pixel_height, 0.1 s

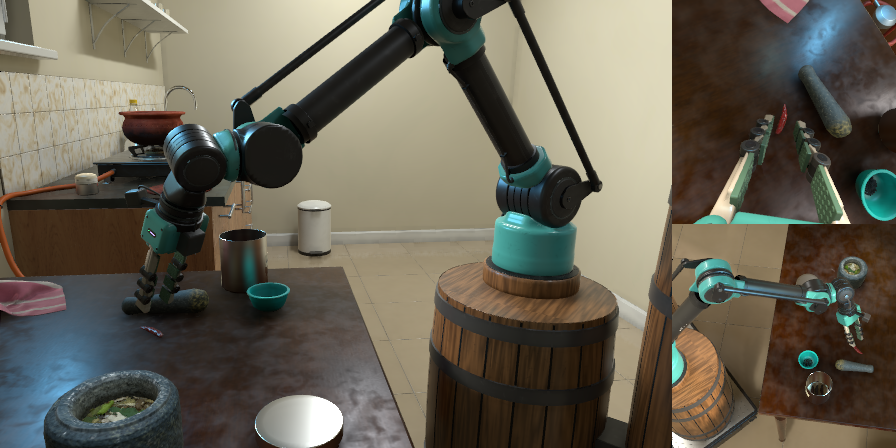R -288 312 772, -36 90 24, 55 0 83, 32. Camera 385, 0 24 97, 100 0 0

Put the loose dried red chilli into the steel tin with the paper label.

R155303055
